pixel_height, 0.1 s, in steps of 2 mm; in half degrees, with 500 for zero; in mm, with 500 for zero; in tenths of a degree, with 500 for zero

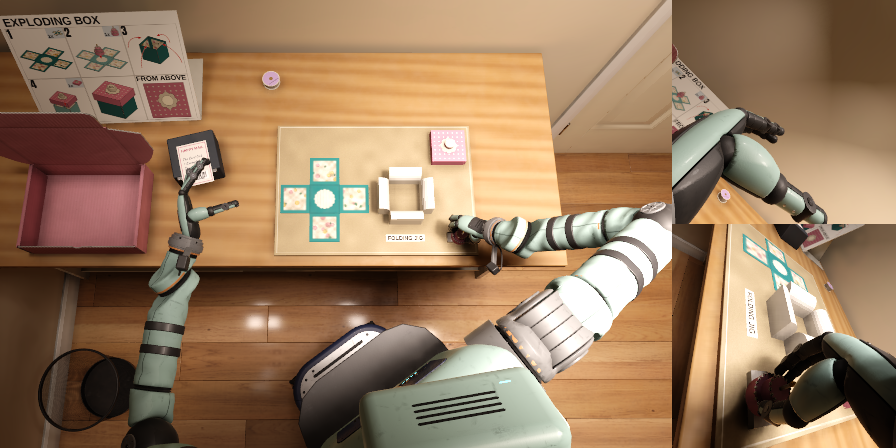R 322 1277 332, 0 100 0, -77 0 64, 31, tips 13 17 104, 18 60 105, 4 61 105. L -213 946 344, 80 -15 58, 59 11 -80, 81, tips 13 10 103, 18 -89 104, 3 -89 105. Base. Camera 2114, 1 96 27, 100 -1 0

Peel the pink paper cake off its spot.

R461233418500500500493t500503500i500496500m500495500 L218183584500500500500 B500500500
